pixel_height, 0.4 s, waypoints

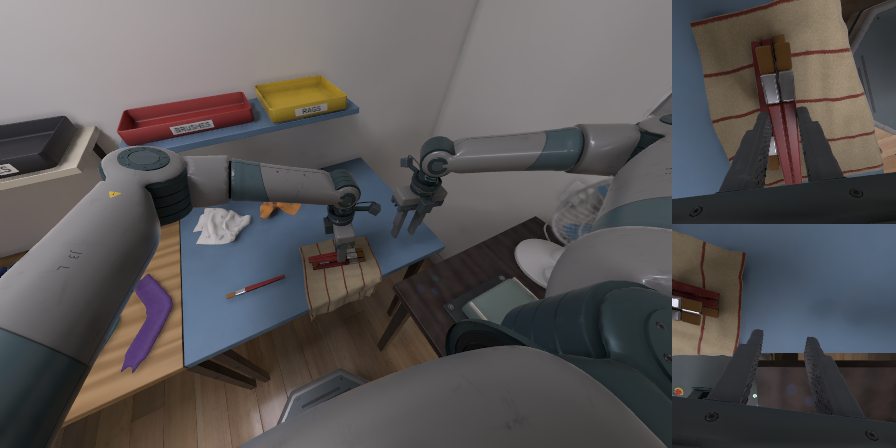R 205 540 432, -7 100 -2, 96 8 26, 46. L 12 592 388, 0 100 -1, 19 0 -98, 29. Base. Head -23 49. Camera 651, 0 76 65, 100 0 0

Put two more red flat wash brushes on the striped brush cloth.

R402230111 L341254043501500500494
